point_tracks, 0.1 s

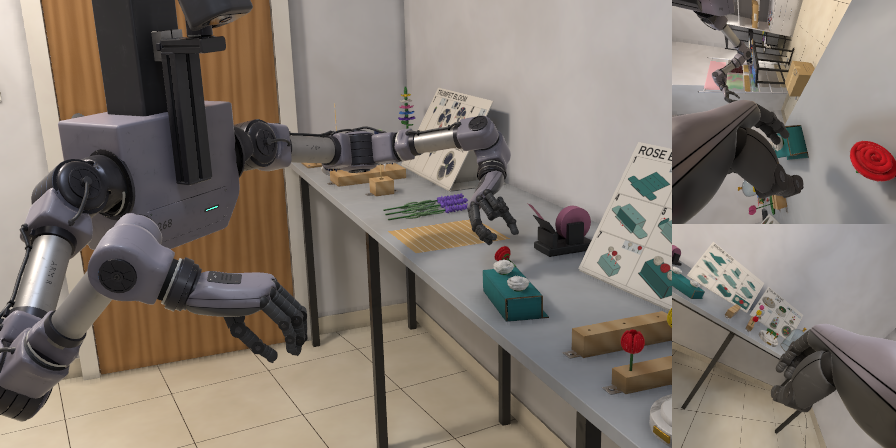R -69 154 1012, 48 83 28, 87 -48 -7, 19, tips 15 30 124, 22 64 125, 5 64 126, -12 64 122, -32 65 109. L 359 20 1727, 46 81 -37, 82 -22 53, 57, tips 15 -11 124, 24 -83 126, 5 -83 125, -11 -40 66, -27 -38 59. Base. Camera 1419, -6 -96 -28
0: (231.8, 267.2, 0.979)
1: (267.1, 351.6, 1.013)
2: (293.8, 337.2, 1.011)
3: (0.015, 0.030, 0.124)
4: (0.022, 0.064, 0.125)
5: (0.005, 0.064, 0.126)
6: (-0.012, 0.064, 0.122)
7: (-0.032, 0.065, 0.109)
10: (471.9, 188.1, 1.771)
11: (513.0, 228.1, 1.747)
12: (487.9, 236.1, 1.706)
13: (0.015, -0.011, 0.124)
14: (0.024, -0.083, 0.126)
15: (0.005, -0.083, 0.125)
16: (-0.011, -0.040, 0.066)
17: (-0.027, -0.038, 0.059)
base: (0.000, 0.000, 0.000)

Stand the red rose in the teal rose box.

0: (231.9, 267.1, 0.979)
1: (267.2, 351.5, 1.014)
2: (293.9, 337.1, 1.011)
4: (0.022, 0.065, 0.125)
5: (0.005, 0.063, 0.125)
6: (-0.013, 0.065, 0.121)
10: (472.0, 187.0, 1.825)
11: (510.6, 226.9, 1.796)
12: (484.2, 233.7, 1.759)
16: (-0.012, -0.040, 0.065)
